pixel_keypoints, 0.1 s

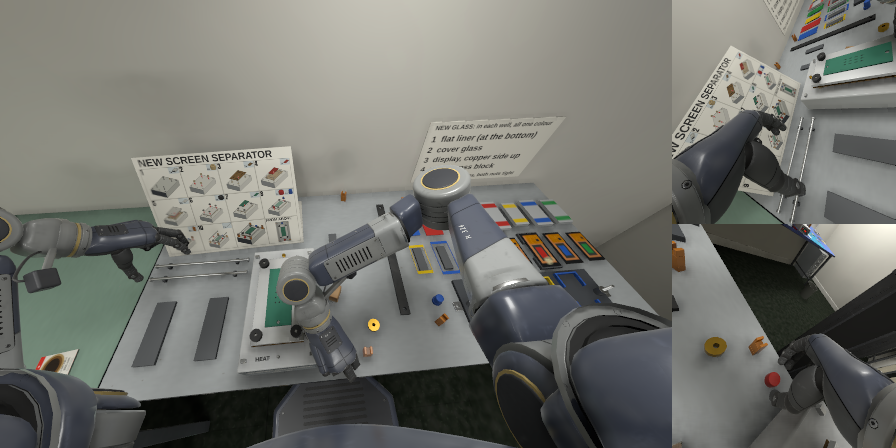R 8 293 511, 0 62 78, 58 64 -50, 41, tips 15 18 124, 23 74 126, 6 75 125, -10 40 66, -21 39 60. L -393 85 506, 0 62 78, -69 56 -45, 86, tips 15 4 125, 23 -97 126, 7 -97 125, -10 -40 66, -22 -39 60. Base. Head -6 52. Camera 623, 0 -62 -78

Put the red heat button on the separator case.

R503675527496676518510707527t500504500i500495500m500495500r500500500l500500500 L287507500303576503349534497t500500500i500500500m500501500r500500500l500500500 B500500500
